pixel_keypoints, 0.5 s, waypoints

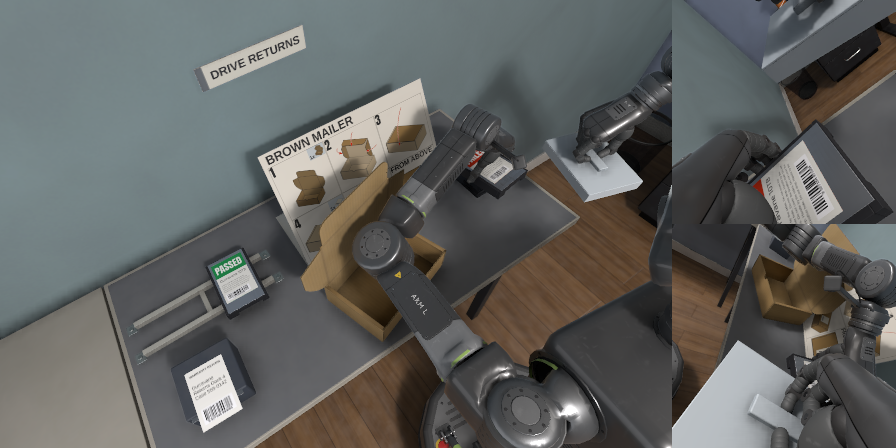R 538 -137 817, 9 56 82, -98 21 -4, 7, tips 17 30 108, 19 59 109, 6 45 63, -10 43 56, -22 42 51. L 371 -142 936, 4 48 88, -79 55 -26, 96, tips 16 12 123, 21 -100 125, 5 -100 125, -12 -100 122, -28 -93 108. Base. Camera 1644, -8 -56 -82

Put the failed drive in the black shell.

R779336499756402499747405500t503520487i506475477m500500500r500499500l501499502 L659346567630408565659382555t497459501i499532501m500519500r501510501l500498500 B500500500
